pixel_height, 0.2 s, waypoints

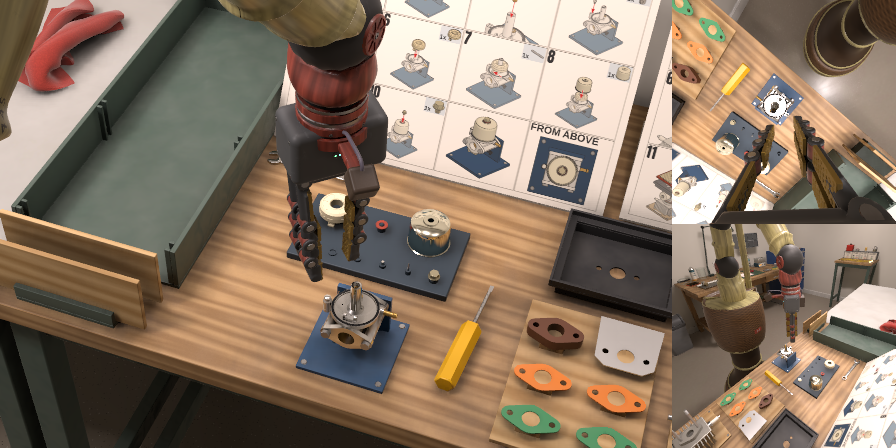R 9 812 764, 1 100 2, -93 2 -37, 31. Base. Camera 947, 1 71 70, 100 -2 0

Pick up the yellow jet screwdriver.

R376250137511531500501 B500500500
